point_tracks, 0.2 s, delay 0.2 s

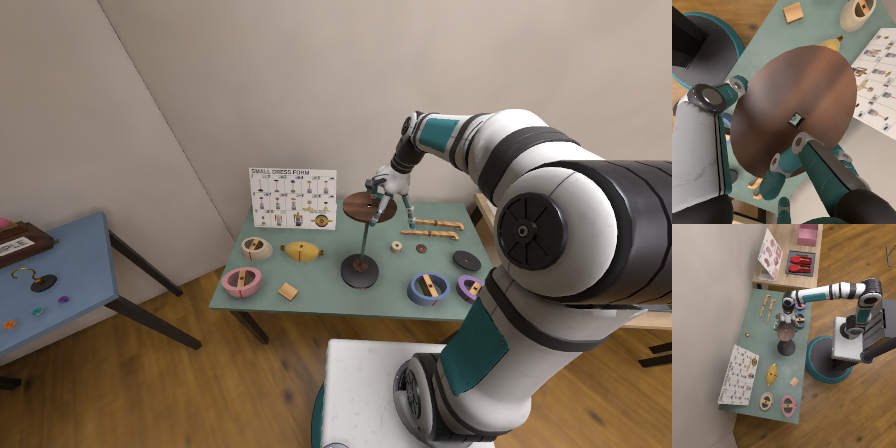R 130 -56 696, -25 62 74, 30 -68 67, 158, tips 0 -74 148, -20 7 93, 38 60 151, -69 95 129, -112 -36 129. Base. Camera 897, 0 -66 -76
0: (394.3, 174.9, 0.607)
1: (371.3, 224.5, 0.637)
2: (381.6, 188.4, 0.756)
3: (0.000, -0.074, 0.148)
4: (-0.020, 0.007, 0.093)
5: (0.038, 0.060, 0.151)
6: (-0.069, 0.095, 0.129)
7: (-0.112, -0.036, 0.129)
base: (0.000, 0.000, 0.000)

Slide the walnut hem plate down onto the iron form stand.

0: (393.2, 181.6, 0.624)
1: (370.8, 227.8, 0.657)
2: (380.2, 194.7, 0.768)
3: (0.000, -0.057, 0.148)
5: (0.029, 0.037, 0.152)
6: (-0.069, 0.095, 0.130)
7: (-0.112, -0.036, 0.130)
